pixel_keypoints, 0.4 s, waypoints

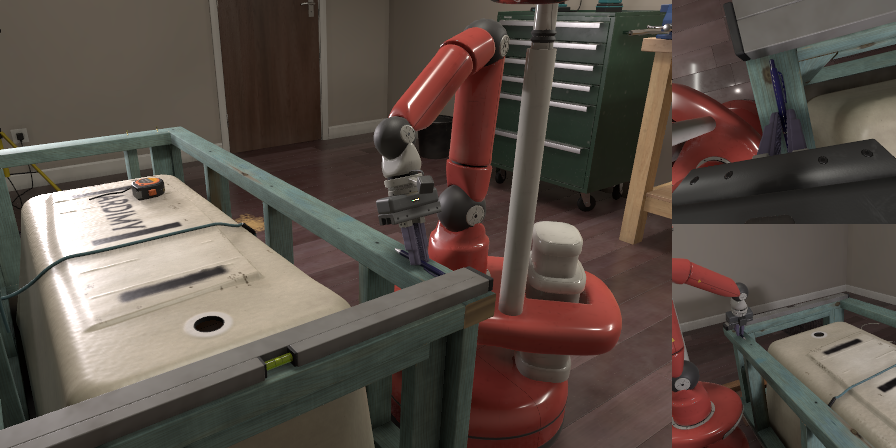R 153 61 1016, 21 98 8, -84 22 -50, 10. Camera 1036, -1 -93 -38

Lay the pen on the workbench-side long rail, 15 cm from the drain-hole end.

R569453500591543505570553496
